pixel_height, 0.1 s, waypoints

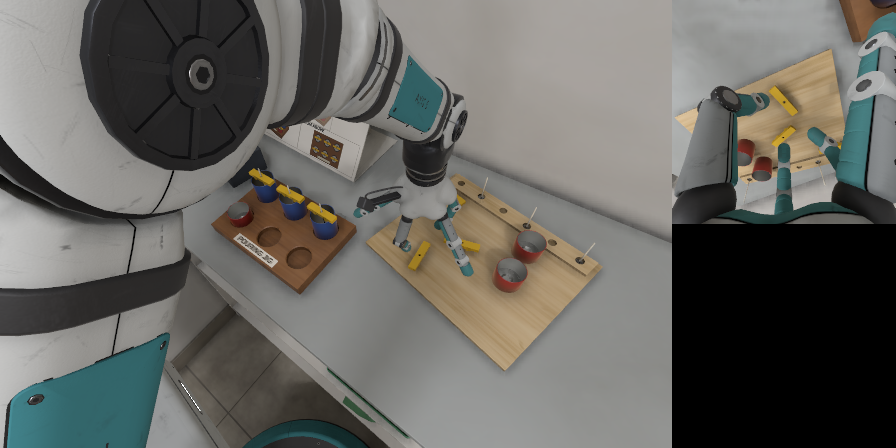R 88 553 388, -1 100 0, 62 0 79, 65, tips 0 -41 147, 111 -36 131, 24 33 147, -24 33 147, -112 -37 130. Base. Camera 672, -10 80 60, 99 12 0

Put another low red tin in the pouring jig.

R446237113500501499501t500500500i502499498m500500500r500500500l499500499 B500500500
